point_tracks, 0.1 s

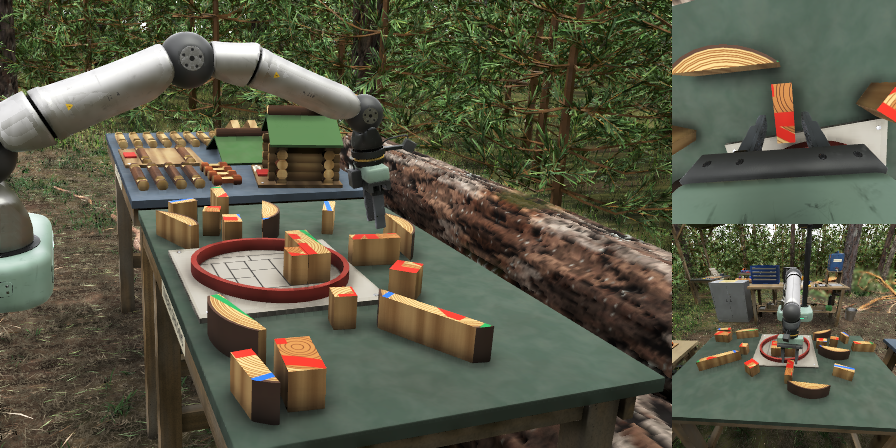R 84 -11 1489, 12 94 32, 25 28 -93, 50. Base. Camera 497, 4 -96 -28
0: (368.9, 162.6, 1.451)
1: (370.2, 213.5, 1.521)
2: (380.3, 222.4, 1.457)
base: (0.000, 0.000, 0.000)

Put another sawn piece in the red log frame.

0: (368.7, 166.0, 1.453)
1: (370.0, 216.6, 1.523)
2: (380.1, 225.7, 1.459)
